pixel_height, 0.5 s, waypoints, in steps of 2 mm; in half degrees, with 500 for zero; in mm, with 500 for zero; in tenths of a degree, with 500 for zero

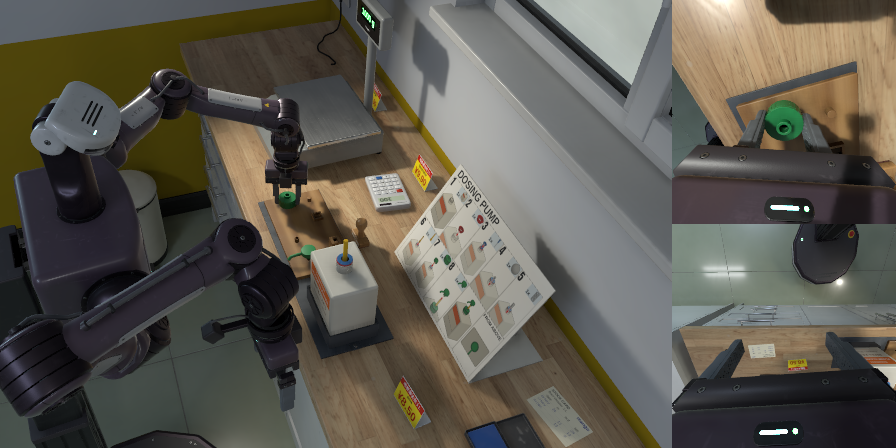R -73 960 637, 0 100 0, -41 0 91, 110. L -97 1304 1429, 0 100 0, 100 0 -3, 46. Base. Camera 2248, 2 70 71, 100 -3 0

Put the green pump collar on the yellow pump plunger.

R272372644 L287198472500500500490 B500500500
